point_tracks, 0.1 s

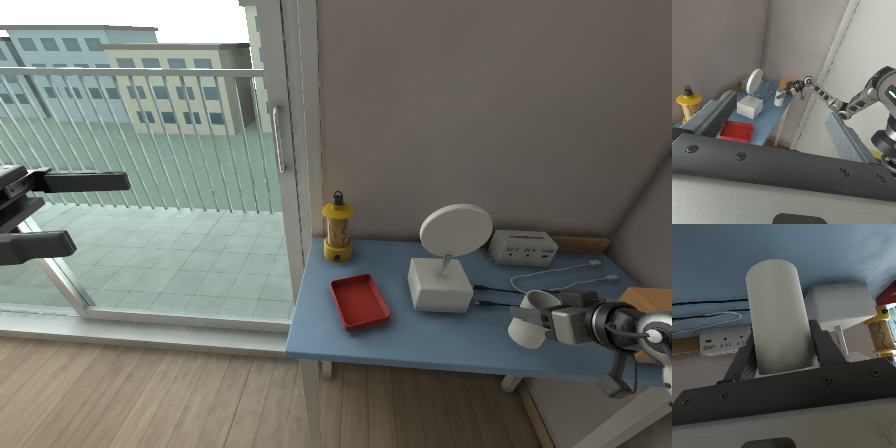R 377 163 529, -15 12 98, -98 12 -17, 58. L -239 -16 268, 97 -7 22, 22 54 -81, 110. Base. Head 5 34. Camera 536, 0 -83 -56
0: (600.7, 322.5, 0.411)
1: (549.0, 304.7, 0.535)
2: (514.3, 311.8, 0.522)
10: (-71.7, 213.2, 0.242)
11: (46.9, 247.1, 0.216)
12: (116.7, 178.5, 0.321)
base: (0.000, 0.000, 0.000)
head: (0.087, 0.596)

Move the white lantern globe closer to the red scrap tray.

0: (569.4, 318.3, 0.418)
1: (516.9, 301.8, 0.543)
2: (488.0, 312.9, 0.522)
10: (-71.8, 213.3, 0.242)
11: (46.8, 247.1, 0.216)
12: (116.7, 178.6, 0.321)
